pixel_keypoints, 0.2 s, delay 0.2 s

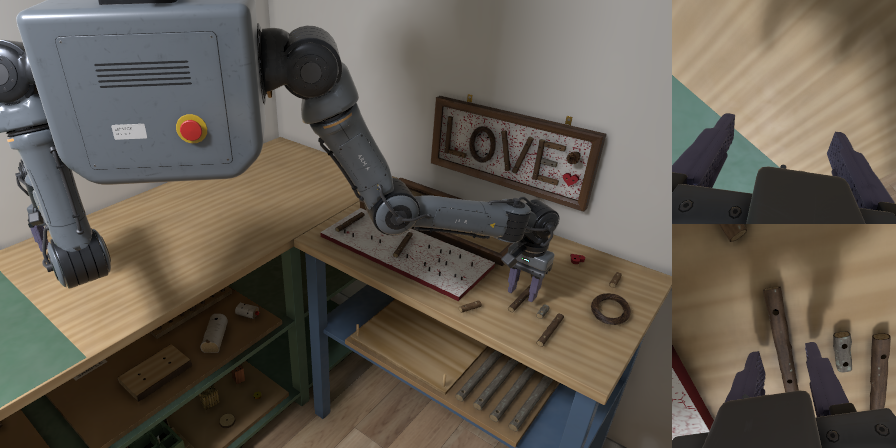R 461 165 1322, 1 85 52, 75 34 -57, 42. L -688 55 1356, 2 85 52, 100 2 -7, 94. Base. Camera 869, -2 -85 -52

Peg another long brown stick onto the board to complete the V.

R692541505677595501692606509 L215469500 B500500500
